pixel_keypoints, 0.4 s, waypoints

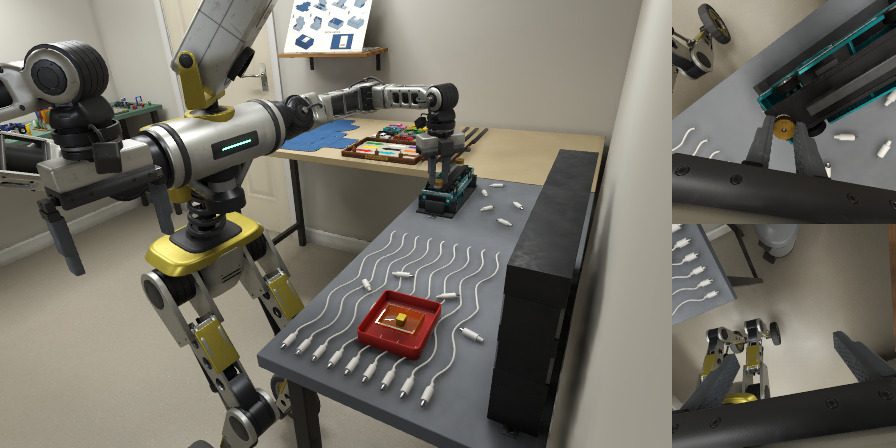R -272 25 553, 7 89 45, -63 39 -68, 110. L 267 -116 1122, 7 89 45, 98 -15 15, 23. Base. Camera 510, -7 -89 -45

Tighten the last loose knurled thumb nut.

R259393500 L603364500610429503591435497 B500500500
